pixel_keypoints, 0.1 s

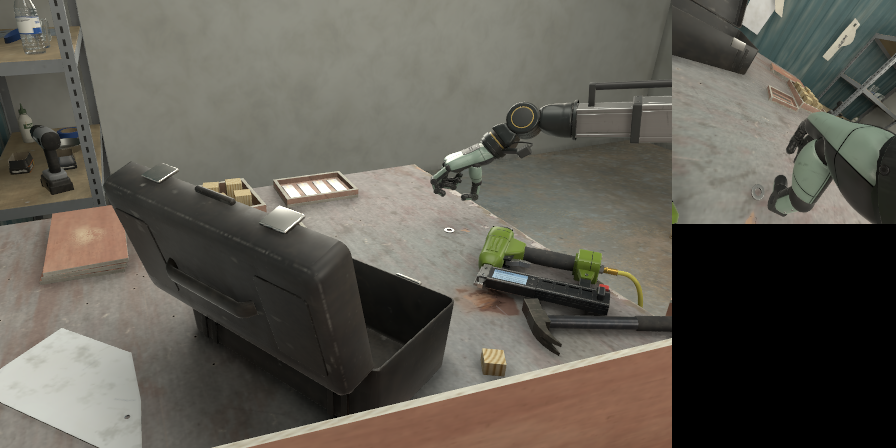R 268 -57 1236, -16 88 44, -99 -17 -3, 21, tips 17 22 107, 17 72 107, 6 44 74, -10 40 66. Camera 578, 0 -90 -44

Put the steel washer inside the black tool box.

R627398516627472515606469517t500500500i500500500m500500499r500500499
